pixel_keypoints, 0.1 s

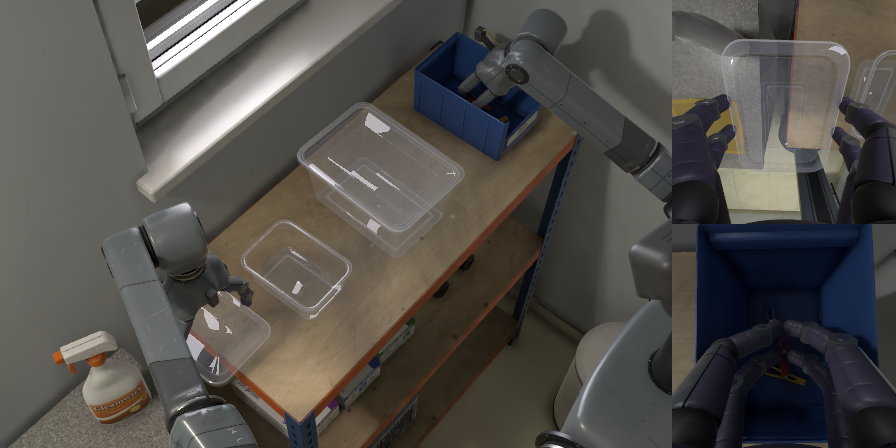R 292 -277 1846, -32 25 91, 67 -62 41, 0, tips 22 -8 175, 22 8 175, -22 13 176, -22 -14 176. L -219 166 1453, 2 57 82, 64 -64 42, 133, tips 22 77 177, 22 -76 177, -22 -76 177, -22 77 176. Camera 2441, -2 -56 -83

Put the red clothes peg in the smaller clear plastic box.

R666252486634292487640284487t500501500i500498499m500495498r500505498 L357593500397605498338691502t500459501i500564495m500564495r500434495
